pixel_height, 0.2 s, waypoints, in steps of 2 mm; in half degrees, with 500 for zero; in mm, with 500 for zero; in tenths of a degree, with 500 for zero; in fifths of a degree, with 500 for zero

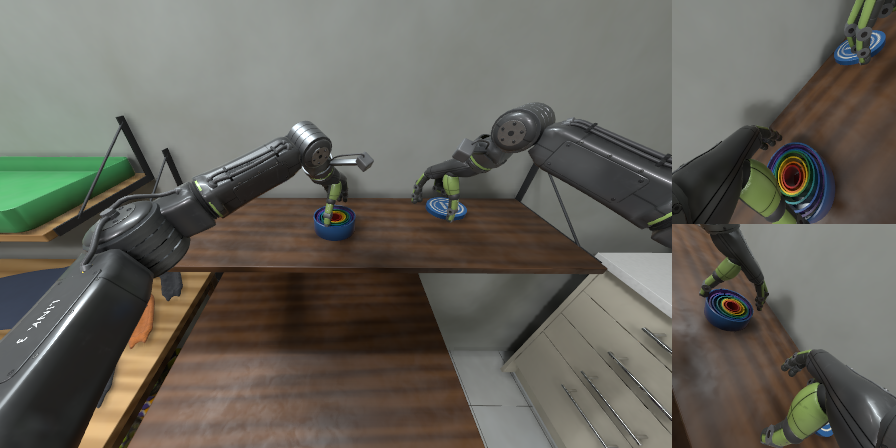R 232 276 463, 0 100 -1, -47 0 88, 83, tips 15 -2 124, 24 96 125, 6 96 125, -10 40 66, -22 39 59. L 0 313 509, 0 100 -1, -32 -1 -95, 96, tips 15 17 120, 21 -111 122, 4 -111 122, -13 -112 119, -28 -109 99. Base. Head 0 35. Camera 1443, 0 58 82, 100 0 0

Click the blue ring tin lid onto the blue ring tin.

R432206584500500500499t500500500i500500500m500501500l500500500 L335205571t500500500i500500500m500500500r500500500l500500500 B500500500 E500501
